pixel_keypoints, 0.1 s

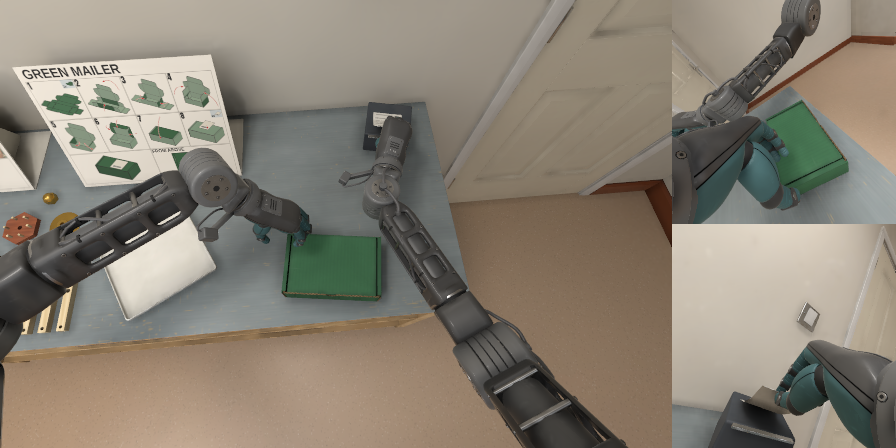R 126 -234 797, 10 -45 89, 30 -84 -46, 0, tips 16 42 124, 18 51 126, 6 44 65, -10 41 58. L -113 32 682, -11 45 89, -99 -2 -11, 48, tips 15 -15 124, 21 -78 126, 4 -78 125, -12 -79 122. Base. Head 0 69. Camera 1617, 0 -36 -93

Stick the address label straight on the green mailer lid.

R557347435552342446555329446t500505498i500492497m500501499r500501498 L443480500430521500460522499t500499500i500500500m500500500r500500500 B500500500 E501500
